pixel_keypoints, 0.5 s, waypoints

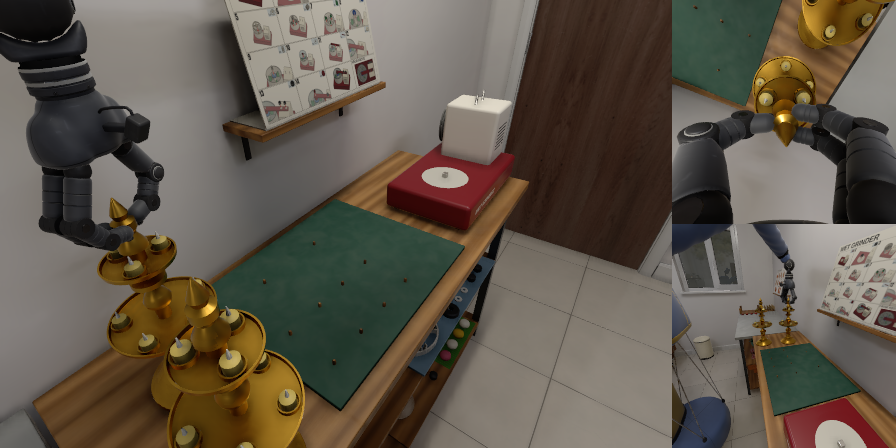R -276 8 481, 4 82 56, -29 55 -78, 17, tips 0 -21 158, 15 18 159, -15 18 160. Base. Camera 1373, -5 -82 -57

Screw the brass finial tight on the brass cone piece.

R251380496298502482283514514t500512494i500490495m500489494 B500500500
